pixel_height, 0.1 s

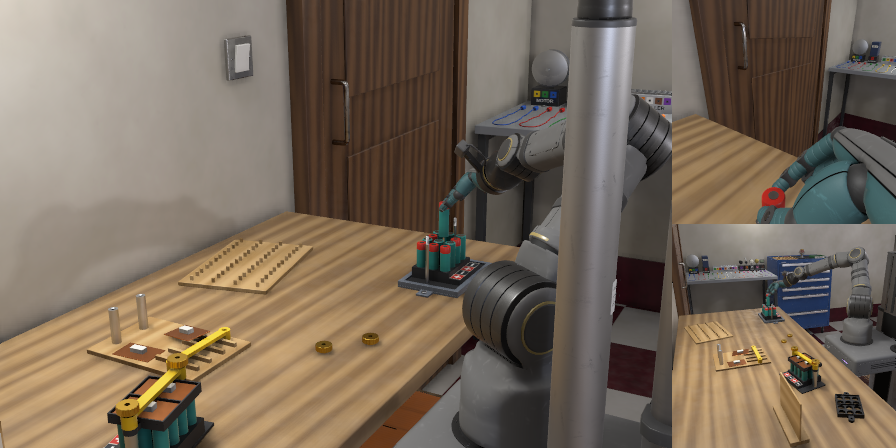R 188 436 1471, -66 71 23, 29 -5 96, 5, tips 13 28 104, 13 54 105, 5 38 52. Base. Camera 573, -1 30 95, 100 3 0

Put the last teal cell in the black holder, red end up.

R445214117501500499495t501510497i501489497m500500500 B500500500
